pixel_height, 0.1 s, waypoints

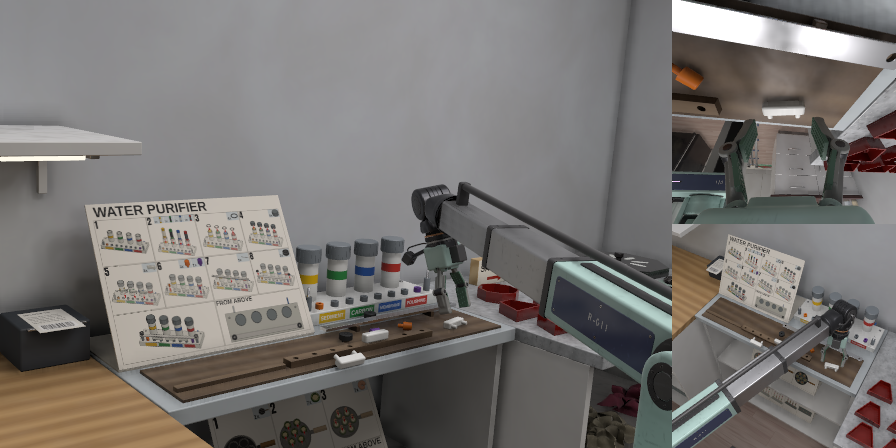R 281 444 1611, 27 94 -22, 63 0 78, 69. Base. Camera 495, 1 17 99, 100 -6 0

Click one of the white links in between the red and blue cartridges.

R453315029501500500500 B499500500
